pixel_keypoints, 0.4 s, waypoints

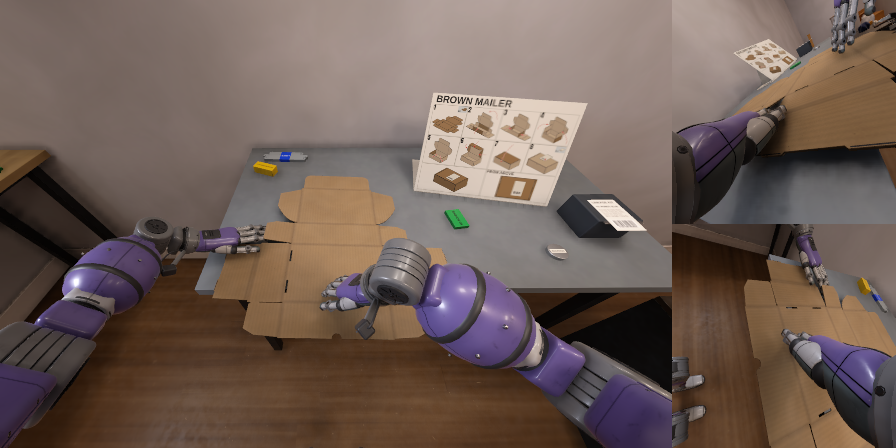R 52 198 496, 23 80 55, -67 -28 69, 29, tips 55 104 74, 27 143 97, 4 152 103, -18 145 97. L -266 97 689, 23 58 78, -84 52 -14, 30, tips 55 -103 75, 27 -144 96, 5 -153 102, -18 -145 97. Base. Head 0 49. Camera 1370, 0 -66 -75

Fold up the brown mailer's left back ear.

R490522592522596524507587543t500500500i500499501m500500500r500500500 L381515500400555501413543499t500499500i500500499m500500500 B500500500
